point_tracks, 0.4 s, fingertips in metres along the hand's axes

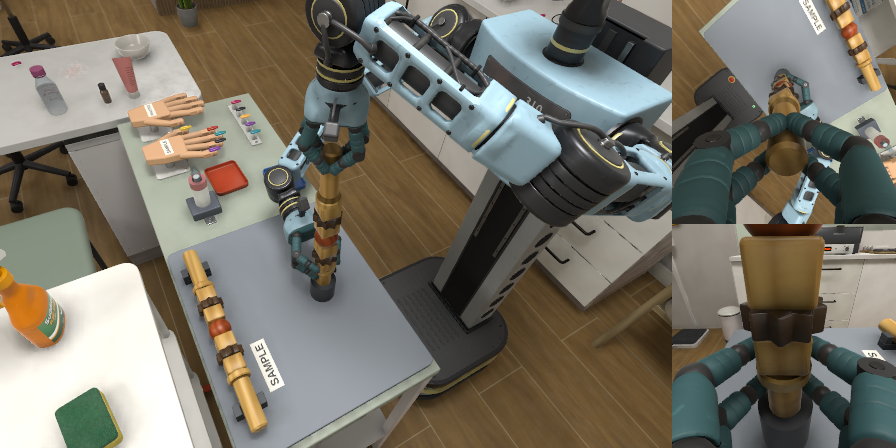R -24 88 848, 46 80 -38, -87 34 -35, 28, tips 19 -22 131, 19 22 130, -19 21 130, -19 -19 131. L -5 -96 617, -7 63 77, -99 -13 2, 0, tips 19 8 129, 19 -5 128, -19 -12 130, -19 16 130. Base. Camera 825, 7 -63 -78
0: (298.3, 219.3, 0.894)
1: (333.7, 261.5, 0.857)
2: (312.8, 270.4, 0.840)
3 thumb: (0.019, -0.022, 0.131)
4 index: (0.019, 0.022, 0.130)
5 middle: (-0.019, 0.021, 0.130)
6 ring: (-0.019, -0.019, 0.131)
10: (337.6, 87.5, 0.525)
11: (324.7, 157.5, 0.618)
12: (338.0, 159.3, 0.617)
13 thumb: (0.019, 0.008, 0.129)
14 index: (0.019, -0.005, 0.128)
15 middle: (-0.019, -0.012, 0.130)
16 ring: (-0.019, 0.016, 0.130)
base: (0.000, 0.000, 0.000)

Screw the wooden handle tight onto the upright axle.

0: (298.4, 219.0, 0.895)
1: (330.7, 262.6, 0.855)
2: (316.2, 268.8, 0.843)
3 thumb: (0.018, 0.007, 0.118)
4 index: (0.018, -0.023, 0.098)
5 middle: (-0.020, -0.024, 0.097)
6 ring: (-0.020, 0.024, 0.102)
10: (338.0, 87.0, 0.524)
11: (320.6, 165.3, 0.605)
12: (342.6, 151.0, 0.628)
13 thumb: (0.019, 0.021, 0.131)
14 index: (0.019, -0.023, 0.131)
15 middle: (-0.019, -0.022, 0.131)
16 ring: (-0.019, 0.020, 0.131)
